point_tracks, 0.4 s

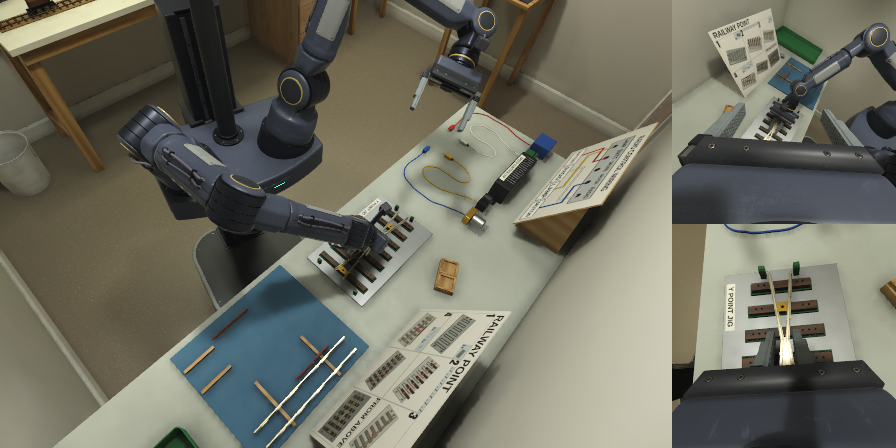R 126 32 1164, 39 5 92, 72 61 -33, 24. L 234 -249 916, -40 92 -1, -91 -40 -6, 110. Base. Camera 1015, 7 -55 -83
0: (365.2, 232.7, 1.054)
1: (372.4, 229.2, 1.172)
2: (383.9, 238.6, 1.157)
10: (457.9, 66.9, 0.918)
11: (411.5, 102.6, 0.912)
12: (462.5, 126.3, 0.920)
base: (0.000, 0.000, 0.000)

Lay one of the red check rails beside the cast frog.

0: (358.4, 231.4, 1.018)
1: (366.7, 227.9, 1.136)
2: (378.4, 237.5, 1.122)
10: (457.9, 66.8, 0.918)
11: (411.5, 102.5, 0.912)
12: (462.4, 126.2, 0.920)
